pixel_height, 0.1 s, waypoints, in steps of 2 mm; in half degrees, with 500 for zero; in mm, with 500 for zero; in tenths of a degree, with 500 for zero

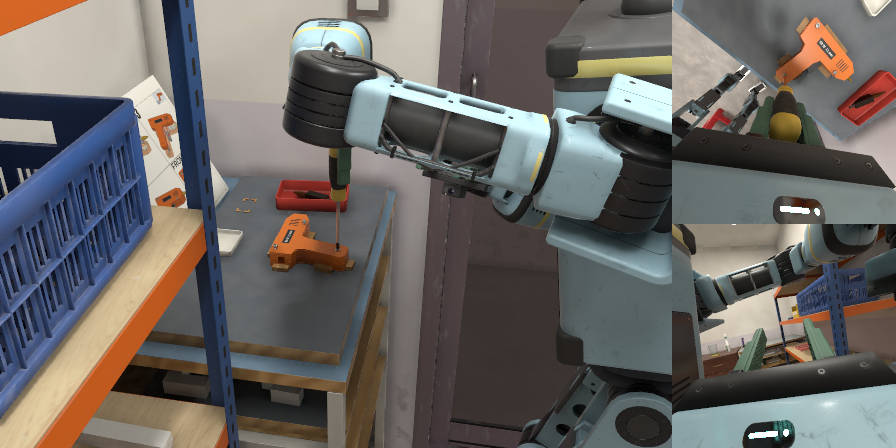R 162 451 976, -47 -42 -78, -86 -1 52, 52. L 5 499 1060, 0 100 0, -28 0 96, 29. Base. Camera 1571, 0 49 87, 100 0 0

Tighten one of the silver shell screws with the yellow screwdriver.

R439166559500500499500 L339175533500546499471 B500500500
